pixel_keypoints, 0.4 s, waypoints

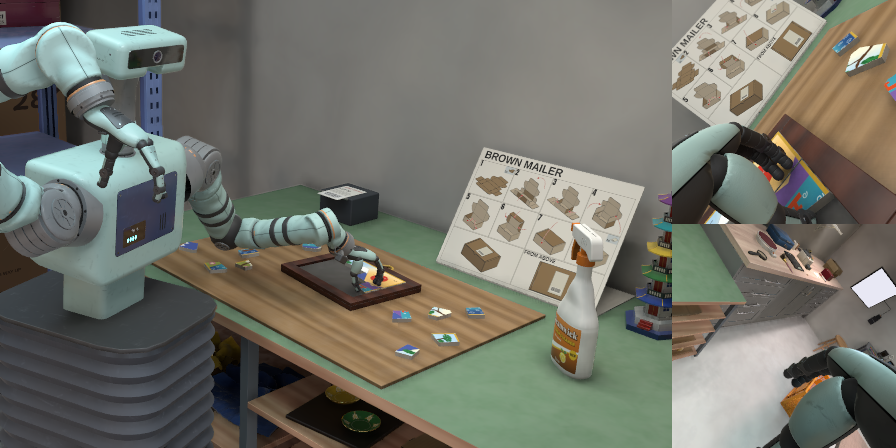R -285 -51 1264, -5 95 32, 90 18 -40, 81, tips 13 -10 103, 18 89 104, 3 90 105. L 76 145 2188, 10 91 40, -87 27 -41, 41, tips 12 -12 105, 18 -66 105, 4 -65 105. Base. Camera 874, 5 -95 -32

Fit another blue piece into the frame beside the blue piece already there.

R294316500 L527520500520594500543582501t500501500i500499500m500497500 B500500500
